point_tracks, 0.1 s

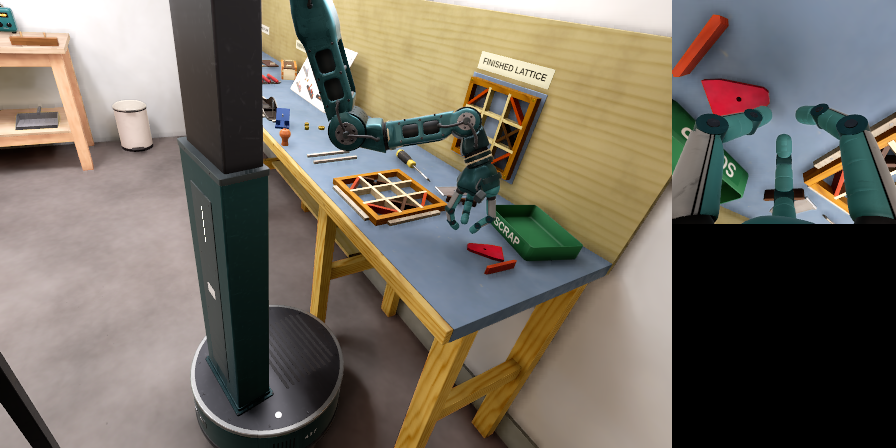R 319 -1 918, -8 84 54, -68 -44 59, 30, tips 0 -23 152, 20 12 152, -20 12 152. Base. Camera 1393, 10 -83 -55
0: (478.0, 178.6, 0.853)
1: (473.0, 227.0, 0.903)
2: (455.2, 218.1, 0.932)
3: (0.000, -0.023, 0.152)
4: (0.020, 0.012, 0.152)
5: (-0.020, 0.012, 0.152)
base: (0.000, 0.000, 0.000)

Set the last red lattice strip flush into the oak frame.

0: (498.8, 189.0, 0.818)
1: (491.5, 239.2, 0.866)
2: (474.1, 228.5, 0.900)
3: (0.000, -0.024, 0.152)
4: (0.020, 0.012, 0.153)
5: (-0.020, 0.012, 0.153)
